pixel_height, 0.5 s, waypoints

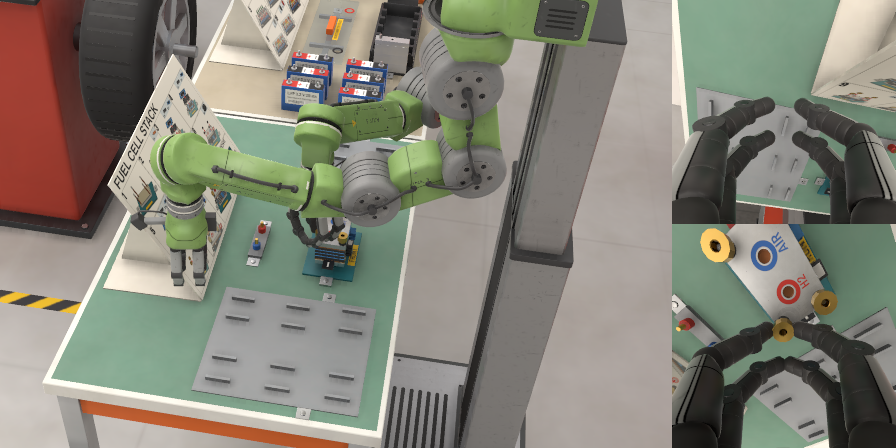R 17 1203 1283, 0 100 -1, 73 0 -69, 14, tips 19 -15 147, 18 15 146, -18 6 143, -18 -6 143. L -197 1167 1141, 0 100 0, -5 0 100, 17, tips 18 17 147, 18 -16 147, -18 -16 147, -18 16 147. Base. Camera 1296, 3 67 74, 100 -5 0

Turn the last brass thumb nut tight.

R311228092501629500486t500510496i500487495m500496498r500504498 L190271128500500500501t500500500i500500500m500500500r500500500 B500500500
